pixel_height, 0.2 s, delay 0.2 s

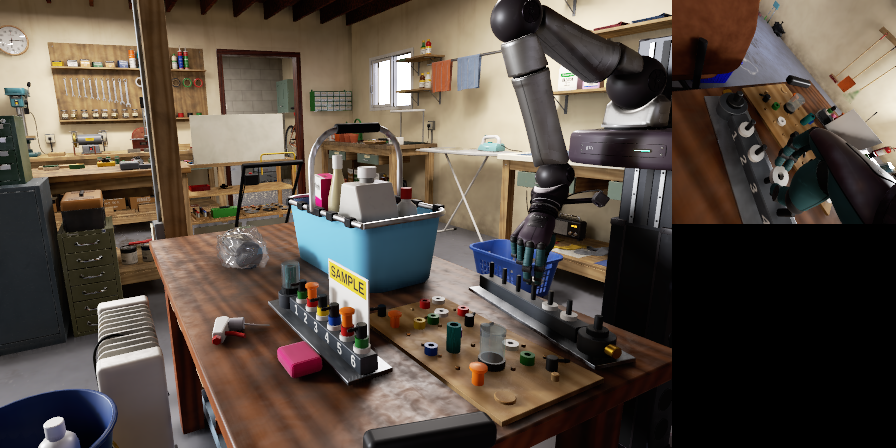R 420 341 921, -4 100 0, -64 -2 -77, 22, tips 14 25 125, 24 61 125, 6 63 125, -10 42 56, -22 41 51. Base. Camera 435, -1 22 97, 100 3 0

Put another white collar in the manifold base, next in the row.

R534287068500500500485t501514497i499493498m500493497r500500501l501499501 B500500500
